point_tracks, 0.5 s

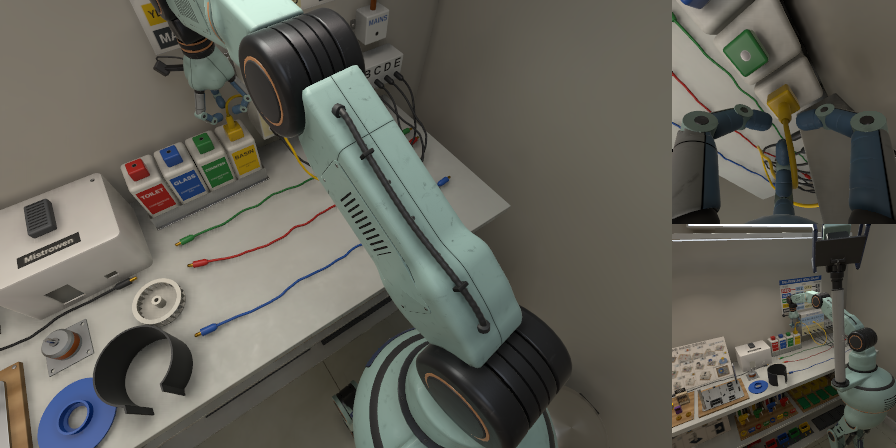R -244 -248 725, 4 48 88, 49 -77 40, 28, tips 0 -22 133, 19 11 133, -19 11 132. Base. Head -32 58. Camera 695, 0 -53 -85
0: (204.9, 63.1, 0.620)
1: (219.0, 119.0, 0.716)
2: (232.6, 105.3, 0.735)
3: (0.000, -0.022, 0.133)
4: (0.019, 0.011, 0.133)
5: (-0.019, 0.011, 0.132)
base: (0.000, 0.000, 0.000)
head: (-0.557, 1.011)

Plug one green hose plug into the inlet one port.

0: (186.4, 59.7, 0.559)
1: (202.3, 121.9, 0.653)
2: (218.2, 107.9, 0.673)
3: (0.000, -0.022, 0.132)
